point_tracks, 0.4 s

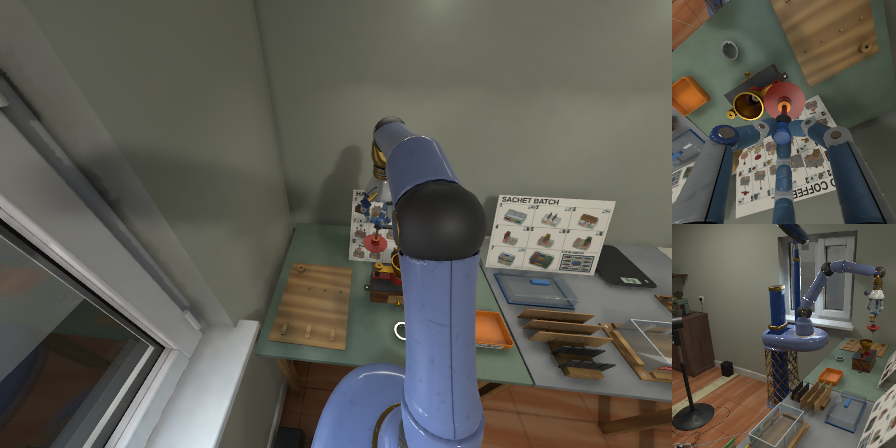R 126 -13 682, 2 75 66, -41 -60 69, 14, tips 0 -17 146, 11 7 145, -12 7 146. Base. Head 0 42. Camera 783, 0 -74 -67
0: (382.2, 183.7, 0.602)
1: (380.8, 222.1, 0.670)
2: (374.7, 215.3, 0.693)
3: (0.000, -0.017, 0.146)
4: (0.011, 0.007, 0.145)
5: (-0.012, 0.007, 0.146)
base: (0.000, 0.000, 0.000)
head: (0.000, 0.731)

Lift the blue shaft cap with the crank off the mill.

0: (346.7, 188.2, 0.636)
1: (348.6, 223.9, 0.706)
2: (344.2, 218.0, 0.727)
3: (0.000, 0.007, 0.132)
4: (-0.013, -0.009, 0.125)
5: (0.014, -0.011, 0.125)
head: (-0.001, 0.730)
